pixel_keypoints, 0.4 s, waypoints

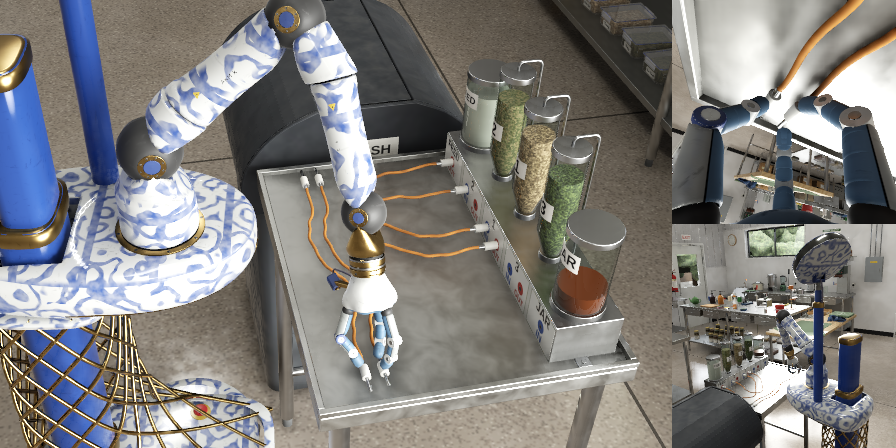R 64 223 1580, 7 96 26, 98 -12 17, 36, tips 0 -26 147, 22 13 146, -23 13 147. Base. Camera 1205, 2 -77 -63

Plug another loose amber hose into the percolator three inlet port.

R540594502527698501562691502t500499500i502501501m500500500 B500500500
